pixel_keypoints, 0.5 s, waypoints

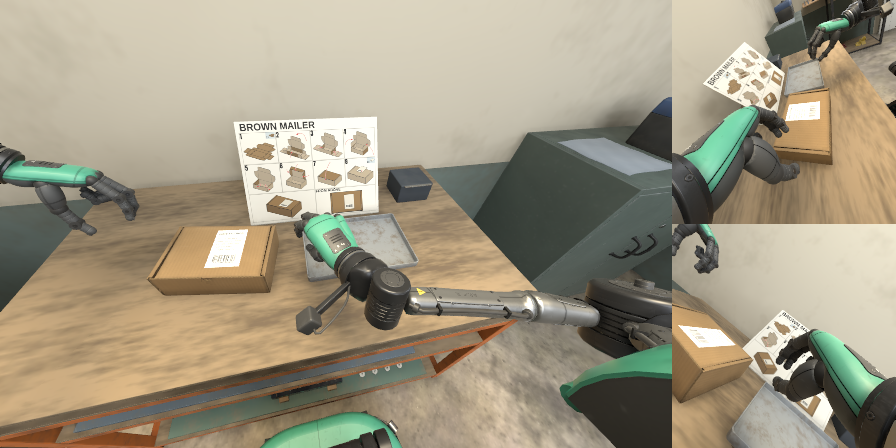R -60 33 467, -38 13 91, -38 -92 -3, 18, tips 15 30 124, 24 63 125, 6 64 125, -10 41 66, -22 39 60. L -443 -7 437, 22 79 57, -84 45 -31, 52, tips 15 -13 125, 23 -81 126, 6 -80 125, -10 -40 66, -22 -39 59. Base. Head -12 37. Camera 508, 3 -71 -70

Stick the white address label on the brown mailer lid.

done
